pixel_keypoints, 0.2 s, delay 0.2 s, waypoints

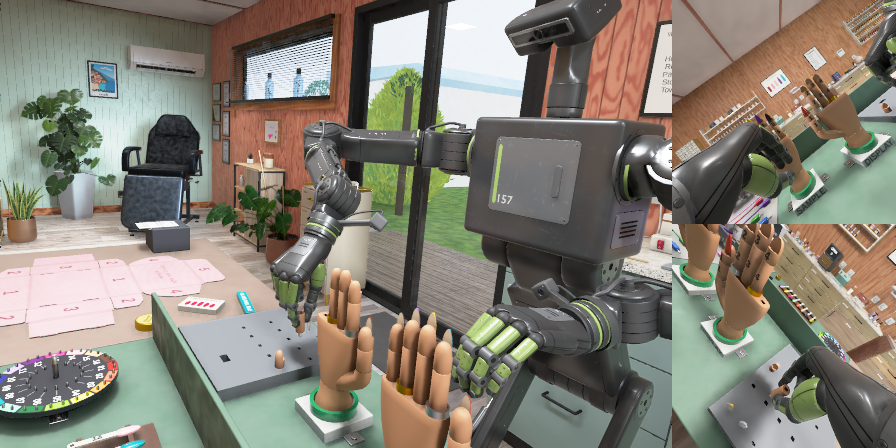R -59 158 750, -6 98 20, -60 12 -79, 2, tips 15 35 124, 16 60 125, 7 44 67, -10 40 59, -21 40 54. L 156 183 516, -67 74 -5, 67 64 38, 8, tips 15 -36 124, 21 -58 125, 4 -58 125, -12 -58 122, -28 -60 109. Camera 1218, 6 -98 -21

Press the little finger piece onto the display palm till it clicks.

R480492401480605403472608407t501511496i501489497m500501496r500501497l500501497 L698617497638740497627726500t500500500i500500500m500500501r500499500
